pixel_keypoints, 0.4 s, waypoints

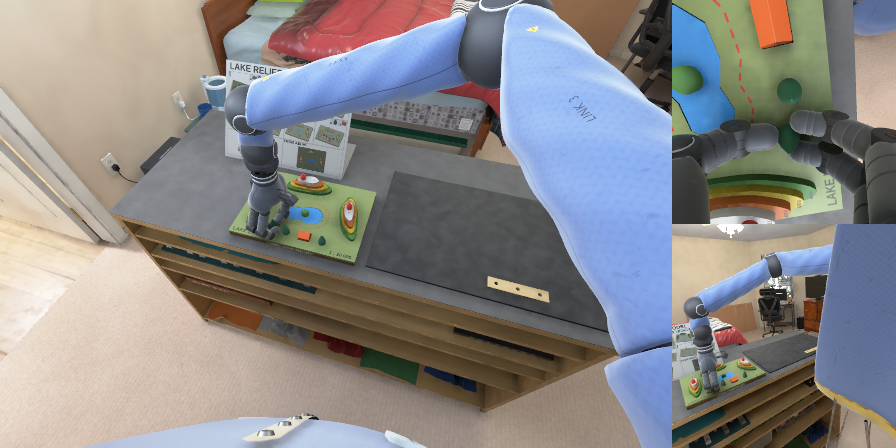R -169 6 880, -2 64 77, -53 65 -54, 9, tips 0 -16 158, 15 14 160, -15 15 160. Base. Camera 716, 0 -62 -78

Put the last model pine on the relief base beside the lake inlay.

R432457500443496503434509498t500498500i500502500m500502500 B500500500
